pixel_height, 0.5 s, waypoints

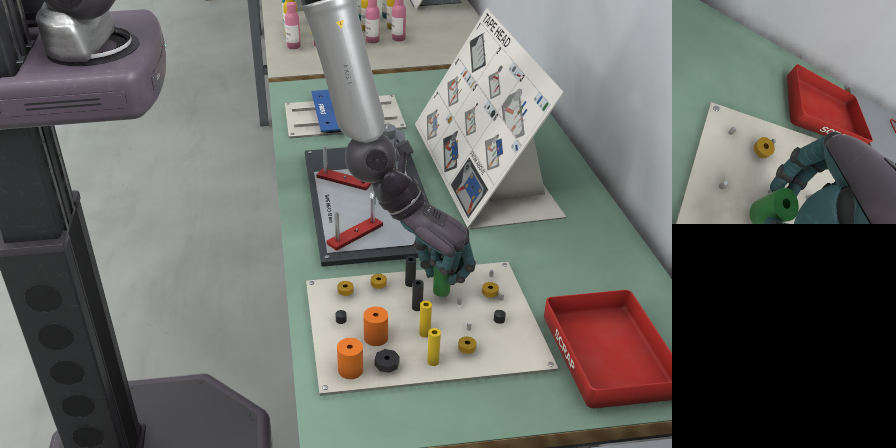R 144 791 986, 0 100 0, 95 0 -30, 20, tips 15 29 124, 24 64 125, 6 65 125, -10 40 59, -21 40 54. Base. Camera 845, -2 57 82, 100 3 0

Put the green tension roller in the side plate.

R419213114500479500485t501509498i499494498m500496499r500501498l500501498 B500500500
